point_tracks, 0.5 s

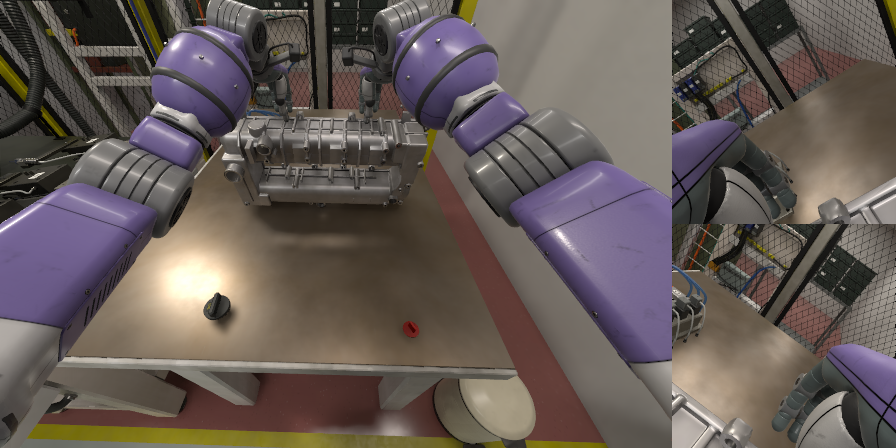R 75 -279 577, -3 56 83, -5 -83 55, 27, tips 14 26 124, 21 67 125, 4 68 125, -13 67 121. L -126 -283 579, 6 55 83, 1 83 -56, 24, tips 16 -28 124, 21 -67 126, 4 -67 126, -12 -67 121. Base. Head 3 45. Camera 1395, 0 -71 -70
0: (372.7, 56.8, 0.477)
1: (365.8, 117.4, 0.564)
2: (363.5, 106.9, 0.590)
3: (0.014, 0.026, 0.124)
4: (0.021, 0.067, 0.125)
5: (0.004, 0.068, 0.125)
6: (-0.013, 0.067, 0.121)
10: (271.1, 55.6, 0.479)
11: (284.2, 115.8, 0.567)
12: (286.1, 105.9, 0.591)
13: (0.016, -0.028, 0.124)
14: (0.021, -0.067, 0.126)
15: (0.004, -0.067, 0.126)
16: (-0.012, -0.067, 0.121)
base: (0.000, 0.000, 0.000)
head: (0.050, 0.780)

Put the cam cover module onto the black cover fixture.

0: (372.5, 61.4, 0.481)
1: (365.8, 120.2, 0.569)
2: (363.9, 111.5, 0.591)
3: (0.016, 0.026, 0.124)
5: (0.004, 0.067, 0.125)
6: (-0.013, 0.068, 0.121)
10: (272.0, 63.1, 0.488)
11: (284.5, 120.6, 0.577)
12: (286.1, 112.4, 0.598)
13: (0.016, -0.027, 0.125)
16: (-0.012, -0.068, 0.121)
